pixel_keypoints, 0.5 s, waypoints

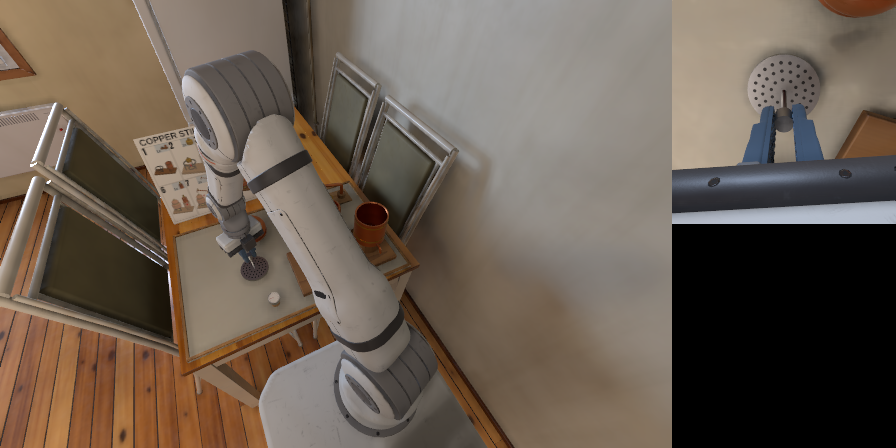R -255 93 816, 0 64 77, 67 -57 48, 15. Camera 772, 0 -64 -77

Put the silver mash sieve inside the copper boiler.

R404440324413497349420490342
